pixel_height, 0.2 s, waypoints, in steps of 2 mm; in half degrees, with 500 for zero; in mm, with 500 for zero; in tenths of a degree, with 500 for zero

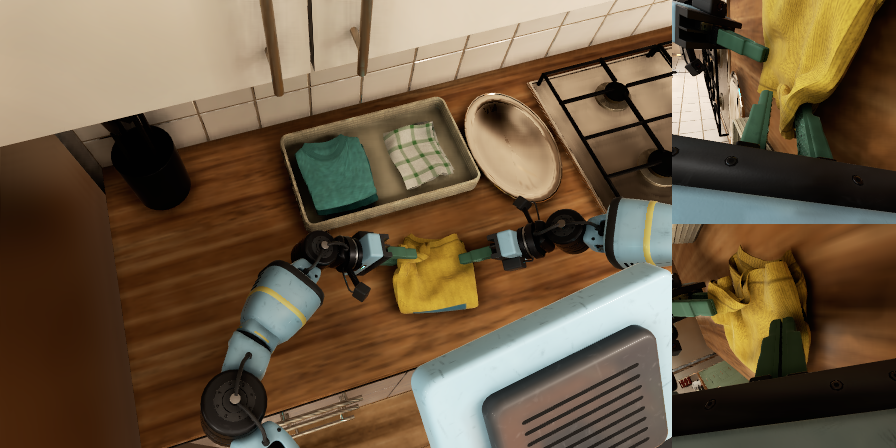R 275 1009 391, -77 64 0, 63 75 21, 0. L 148 992 387, 88 45 14, -45 89 -3, 24. Base. Camera 1944, 0 91 42, 100 -1 0

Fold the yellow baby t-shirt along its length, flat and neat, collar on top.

R465258468500500500505 L407256476 B500500500
